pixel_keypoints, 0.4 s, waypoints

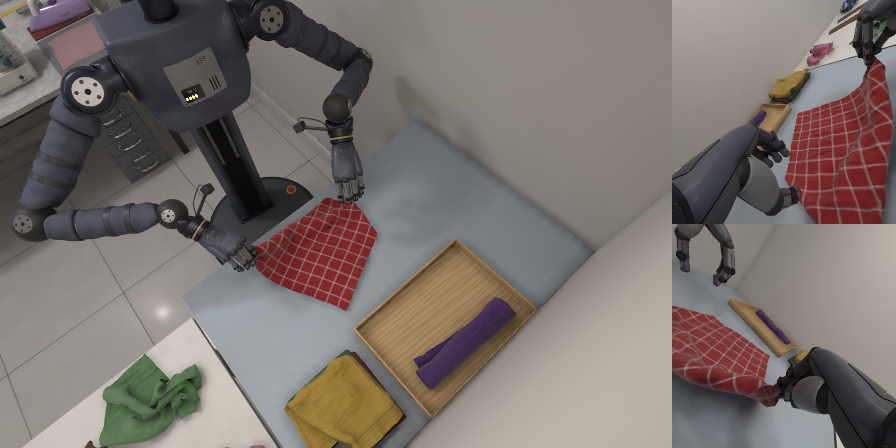R -219 87 1030, 45 58 68, 78 11 -61, 0, tips 13 51 123, 23 53 126, 1 52 127, -13 47 122, -27 49 109. L 19 -85 1069, 10 62 77, -10 -77 63, 42, tips 15 -18 124, 21 -75 126, 4 -74 125, -13 -72 121, -28 -76 109. Base. Camera 1835, -8 -48 -88

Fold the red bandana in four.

R386510500413547500418549500t507532481i495475488m504486492l500500500 L505447461508480465508504471t500499500i500500500m500499500r500497500l500498500 B500500500
